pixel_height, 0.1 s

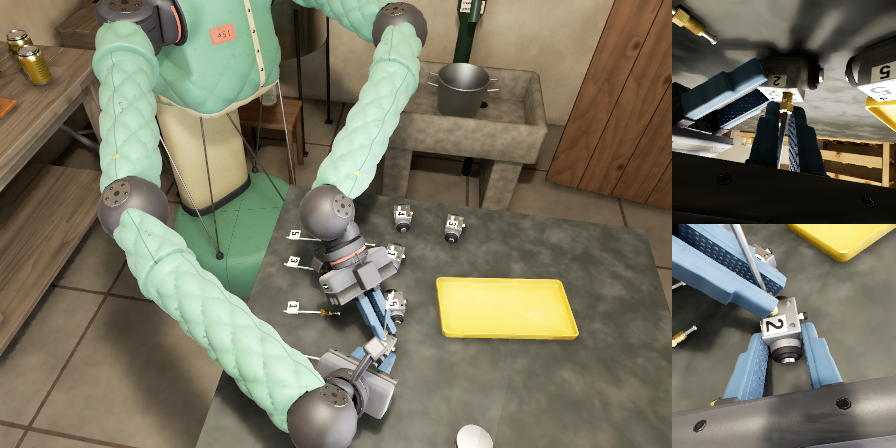R 68 760 424, 41 54 73, 87 0 -49, 32. L 78 727 454, 44 66 -60, 81 -1 58, 10. Camera 786, 0 73 69, 100 0 0

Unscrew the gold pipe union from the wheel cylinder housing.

R377355025499501500469 L382328059499467501490
